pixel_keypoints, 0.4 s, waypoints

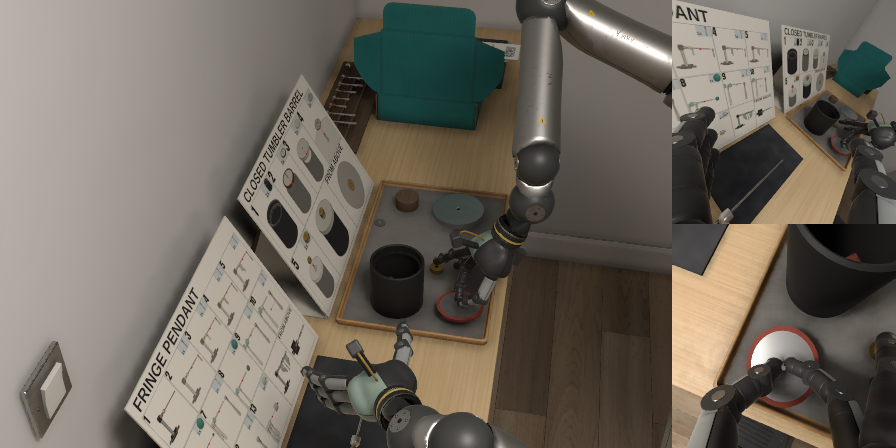R 231 133 1715, -44 73 52, -21 -65 73, 0, tips 0 -10 144, 23 90 139, 0 7 147, -23 91 138. L 34 193 1346, -28 -28 92, 85 -52 10, 126, tips 0 76 145, 23 -74 147, 0 -74 147, -23 -74 147. Base. Camera 1249, -3 -77 -64

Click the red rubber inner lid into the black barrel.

R653477470619557471616545471t500509496i500495502m500482491r500493504 L550754500565658500480739500 B500500500
